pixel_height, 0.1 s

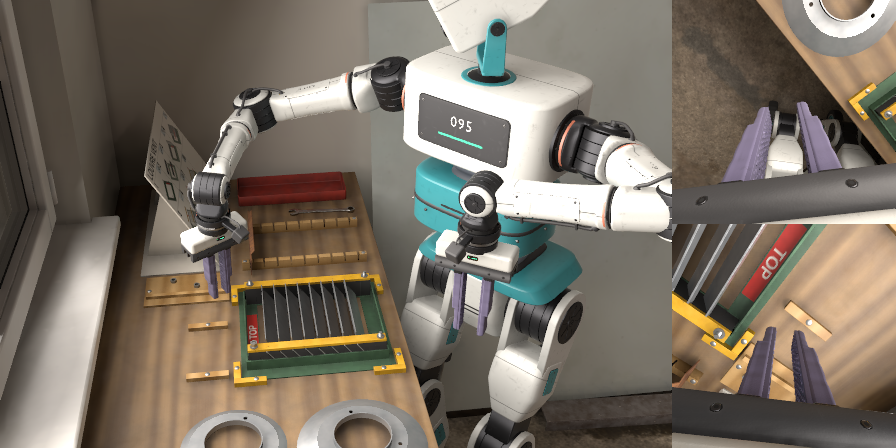R -253 1042 1456, -2 99 12, -80 5 -60, 19. L 226 917 1172, 0 100 1, -90 0 43, 31. Base. Camera 1135, 0 52 85, 100 1 0

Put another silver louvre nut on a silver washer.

R208274092497480497500 L469322218500500500500 B500500500
